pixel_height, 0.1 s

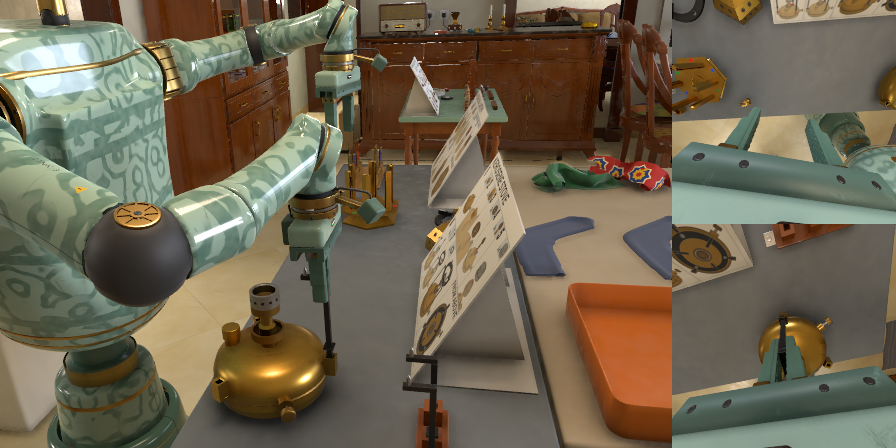R -37 390 704, 2 100 0, -21 0 -98, 8. L -1 255 1141, 0 100 0, -46 0 -89, 62. Base. Camera 571, -2 38 93, 100 4 0

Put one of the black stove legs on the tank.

R320293175500500501492 L340128316
